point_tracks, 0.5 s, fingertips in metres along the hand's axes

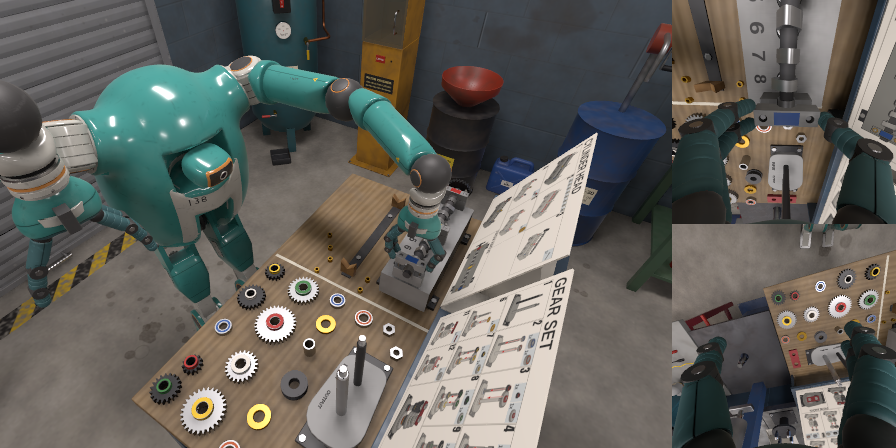R -340 60 543, 0 72 70, 69 -51 52, 126, tips 0 -75 146, 12 74 147, -12 74 147. L 169 76 857, -1 71 70, 84 39 -38, 68, tips 0 46 145, 12 -39 147, -12 -39 147. Base. Camera 1629, 1 -72 -70
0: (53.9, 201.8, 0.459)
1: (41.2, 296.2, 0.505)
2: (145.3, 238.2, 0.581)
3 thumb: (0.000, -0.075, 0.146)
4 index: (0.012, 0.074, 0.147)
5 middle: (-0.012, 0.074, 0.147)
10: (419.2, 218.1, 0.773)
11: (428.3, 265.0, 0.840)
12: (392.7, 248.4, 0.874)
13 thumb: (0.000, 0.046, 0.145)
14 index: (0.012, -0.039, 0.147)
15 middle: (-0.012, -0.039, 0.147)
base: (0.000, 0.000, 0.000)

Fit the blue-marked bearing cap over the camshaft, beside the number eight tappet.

0: (53.9, 202.0, 0.459)
1: (41.2, 296.4, 0.505)
2: (145.3, 238.3, 0.581)
10: (417.5, 224.9, 0.786)
11: (425.3, 270.0, 0.854)
12: (392.8, 254.6, 0.886)
13 thumb: (0.000, 0.043, 0.145)
14 index: (0.012, -0.037, 0.147)
15 middle: (-0.012, -0.037, 0.147)
